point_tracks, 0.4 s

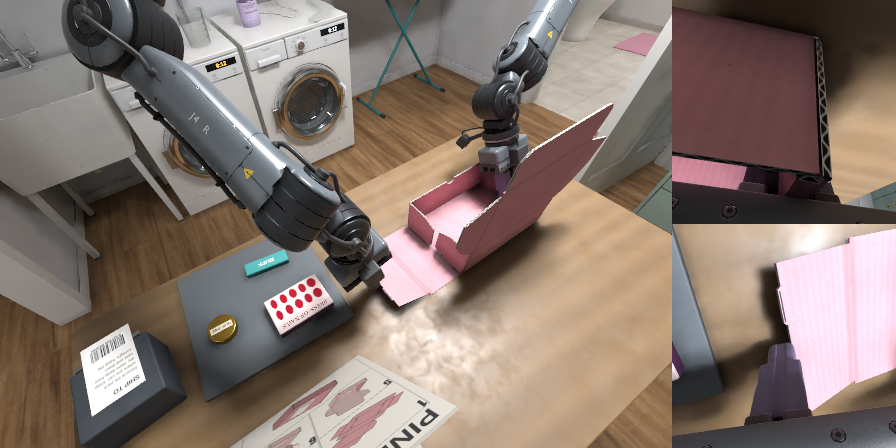R 66 105 590, 31 51 81, 79 -61 8, 0. L 388 -67 713, 34 86 39, 84 -47 29, 13. Base. Camera 1418, -9 -64 -76
0: (353.6, 251.7, 0.493)
1: (366.3, 283.1, 0.589)
2: (374.7, 276.4, 0.591)
10: (500.9, 142.2, 0.667)
11: (513.3, 190.1, 0.718)
12: (503.3, 196.6, 0.709)
base: (0.000, 0.000, 0.000)

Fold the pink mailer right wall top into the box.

0: (354.4, 246.9, 0.487)
1: (379.3, 269.3, 0.584)
2: (387.1, 261.7, 0.582)
10: (498.6, 144.2, 0.673)
11: (510.2, 193.0, 0.720)
12: (504.1, 196.9, 0.714)
